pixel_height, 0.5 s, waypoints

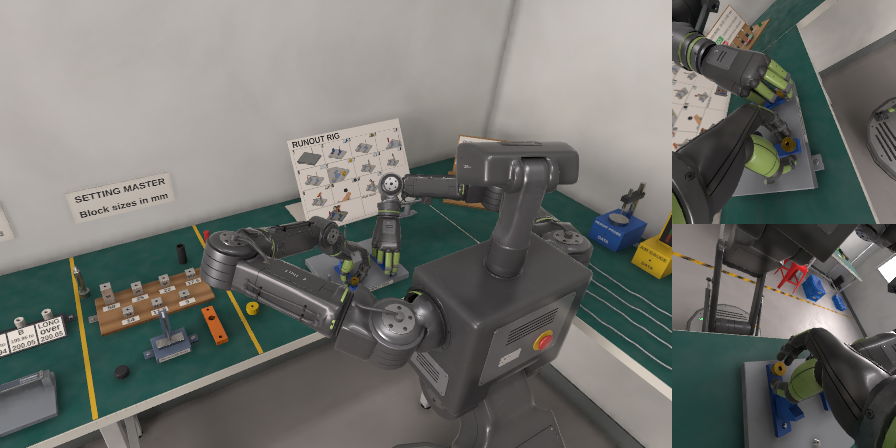R 170 834 1010, 0 100 -1, -8 -1 -100, 30, tips 15 24 124, 24 69 125, 6 69 125, -10 40 65, -22 40 58. L 66 834 951, -1 100 0, -73 -1 -68, 30, tips 15 -24 124, 24 -70 125, 6 -69 125, -10 -40 66, -21 -39 59. Base. Camera 882, 1 57 82, 100 -2 0

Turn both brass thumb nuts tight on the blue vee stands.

R389264048501432500499t500500500i500500500m500500500r500500501l501499501 L353278047500461499501t500501500i500500500m500500500r500500500l500500501 B500500500
